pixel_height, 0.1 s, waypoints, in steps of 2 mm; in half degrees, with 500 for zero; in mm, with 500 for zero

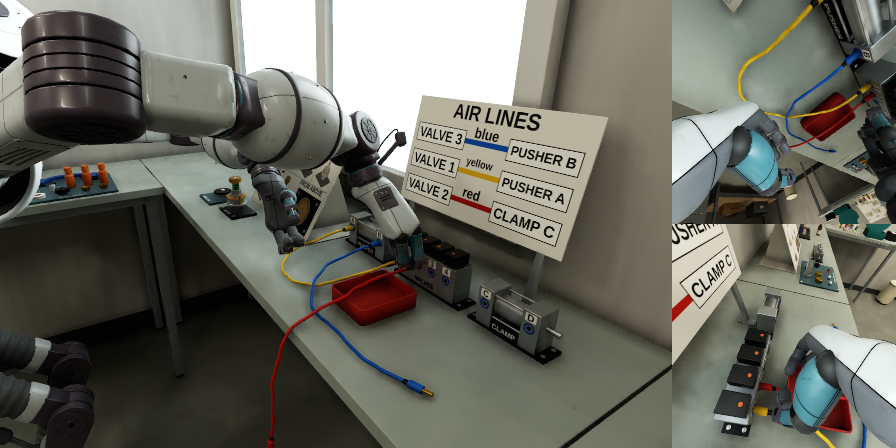R 131 382 778, 19 93 32, 36 23 -90, 13, tips 24 35 133, 26 82 135, 9 54 92. L -84 332 807, 33 -3 -94, 0 -100 3, 25, tips 21 -35 153, 30 -81 155, 6 -81 155. Camera 1320, 0 37 93, 100 0 0

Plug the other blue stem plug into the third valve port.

R396267474493531498501t500499500i500499500m500500500 L293228494501501499501i500500500
